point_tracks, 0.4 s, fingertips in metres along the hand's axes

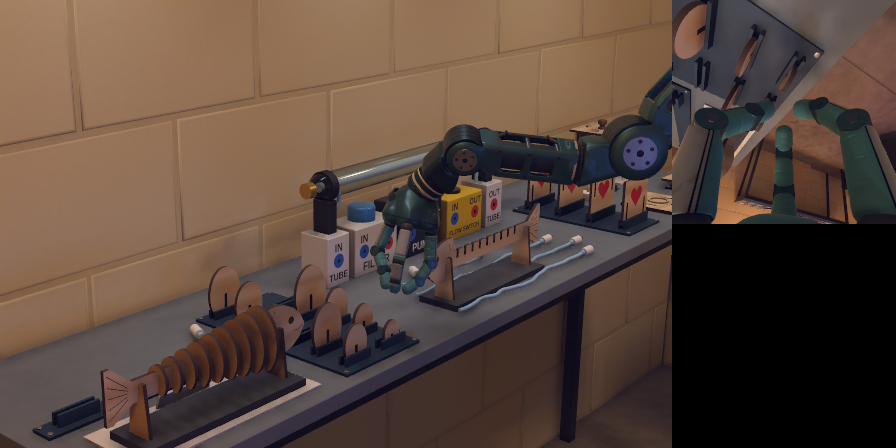R 99 96 1773, -21 98 4, 75 19 -63, 22, tips 0 -19 152, 17 10 152, -16 9 153. Base. Camera 711, 0 -96 -29
0: (412.1, 209.9, 1.769)
1: (386.0, 279.3, 1.787)
2: (406.2, 285.0, 1.760)
3 thumb: (0.000, -0.019, 0.152)
4 index: (0.017, 0.010, 0.152)
5 middle: (-0.016, 0.009, 0.153)
base: (0.000, 0.000, 0.000)

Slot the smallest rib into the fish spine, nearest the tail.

0: (409.9, 228.2, 1.771)
1: (382.9, 297.2, 1.787)
2: (403.1, 303.3, 1.760)
5 middle: (-0.017, 0.009, 0.153)
